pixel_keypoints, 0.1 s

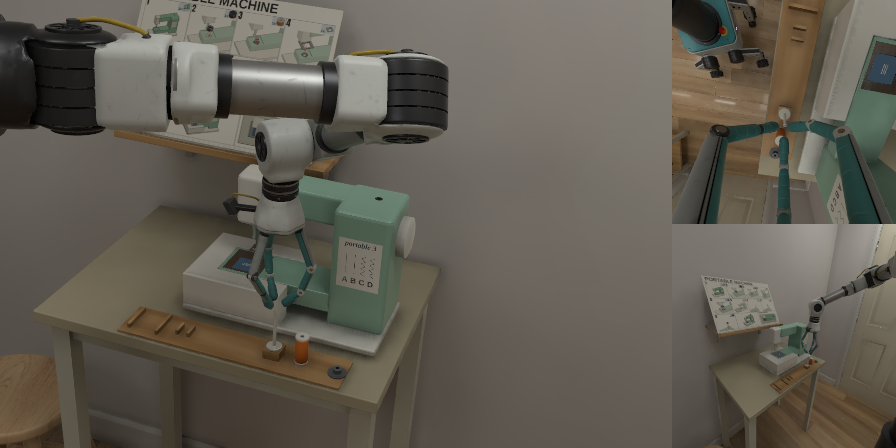R -103 130 1515, -6 88 47, 63 -33 70, 16, tips 0 -16 198, 11 7 198, -13 8 198. Base. Camera 1757, 6 -88 -47

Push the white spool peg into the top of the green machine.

R442520500432618498448604502t500498501i504503502m497501502 B500500500
